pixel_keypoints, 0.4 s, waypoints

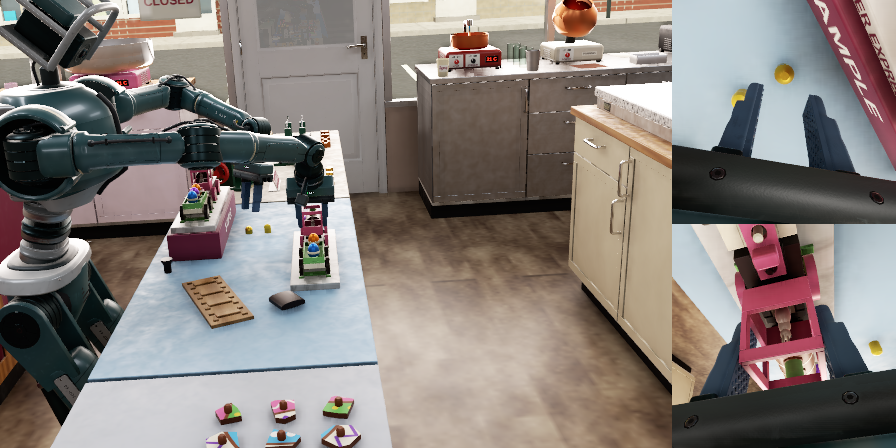R -57 -7 1818, 3 75 66, -100 6 -2, 47. L -230 -48 2030, -9 98 18, -72 -19 67, 33. Base. Camera 1508, -5 -95 -32

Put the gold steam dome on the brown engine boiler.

R473435501489493501464494501 L414415497407478500420484501 B500500500
